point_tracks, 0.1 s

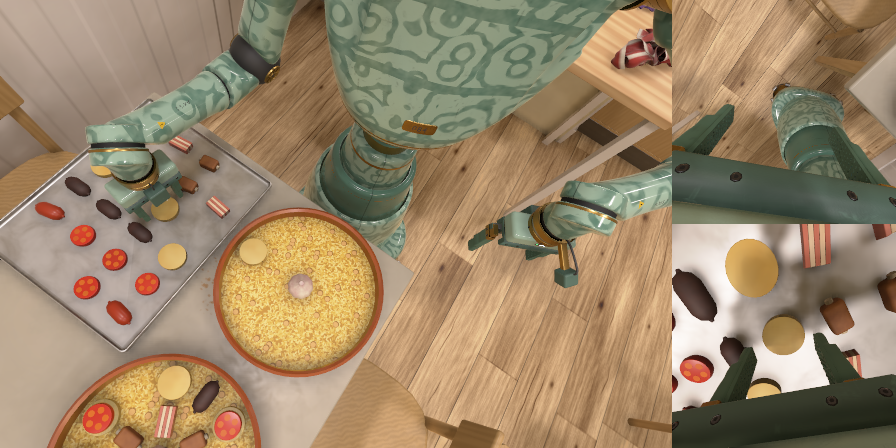R -350 -42 736, -14 35 93, 69 -64 35, 67. L 324 49 714, -16 34 93, -98 -17 -11, 110. Base. Camera 1518, 15 -35 -93
0: (139.0, 173.6, 0.625)
1: (141.3, 215.8, 0.721)
2: (178.3, 189.1, 0.751)
10: (544.1, 227.8, 0.602)
11: (470.2, 242.8, 0.707)
12: (532.6, 253.4, 0.721)
base: (0.000, 0.000, 0.000)

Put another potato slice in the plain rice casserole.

0: (138.9, 173.9, 0.628)
1: (140.6, 215.5, 0.724)
2: (177.6, 189.1, 0.755)
10: (544.0, 227.8, 0.603)
11: (470.2, 242.8, 0.707)
12: (532.6, 253.3, 0.721)
